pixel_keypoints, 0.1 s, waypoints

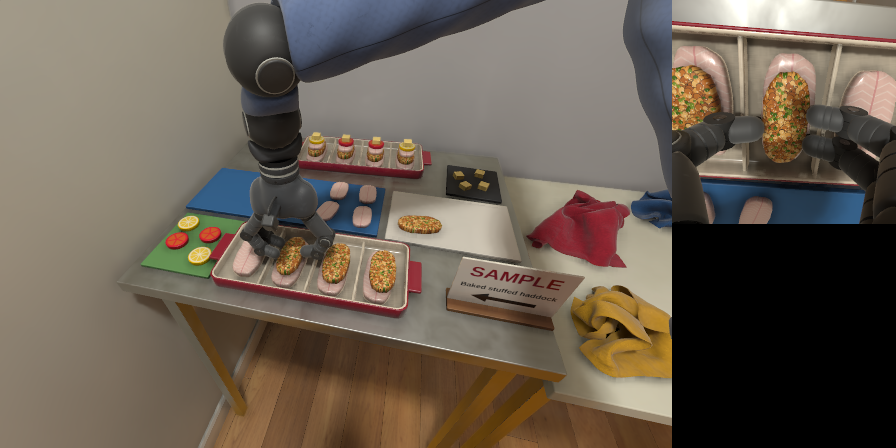R -85 55 595, 0 75 66, -98 -12 15, 35, tips 0 -29 159, 15 29 160, -15 28 160. Base. Head -2 41. Camera 476, 0 -75 -66

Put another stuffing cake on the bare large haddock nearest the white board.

R448469501468544502443539500t500502499i500498499m500499500 B500500500 E501500
